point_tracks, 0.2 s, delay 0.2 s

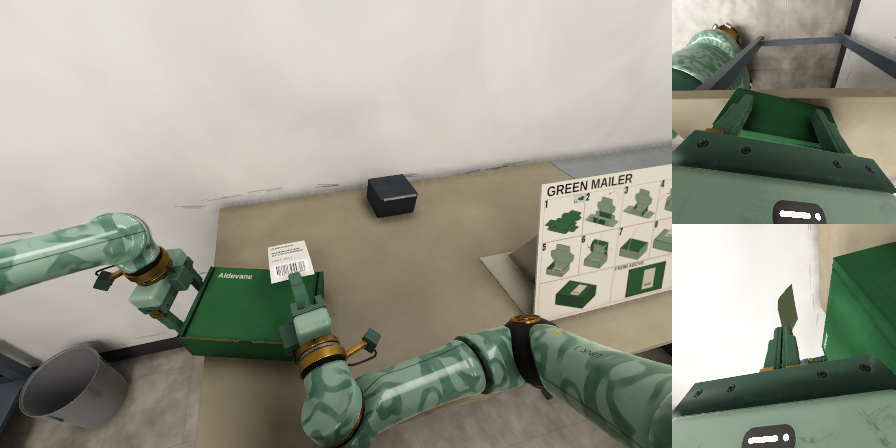R -70 100 485, -35 -64 68, 0 73 69, 0. L -295 170 573, 20 72 67, 3 -69 73, 83. Base. Camera 569, 0 -73 -68
0: (316.3, 345.6, 0.403)
1: (294.3, 277.2, 0.478)
2: (295.5, 284.0, 0.491)
10: (154.5, 270.8, 0.493)
11: (201.1, 284.7, 0.610)
12: (180.5, 330.3, 0.535)
base: (0.000, 0.000, 0.000)

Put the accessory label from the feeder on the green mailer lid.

0: (316.6, 345.6, 0.403)
1: (294.6, 277.2, 0.478)
2: (295.7, 283.9, 0.491)
10: (173.7, 281.0, 0.477)
11: (212.9, 291.2, 0.598)
12: (206.1, 338.0, 0.525)
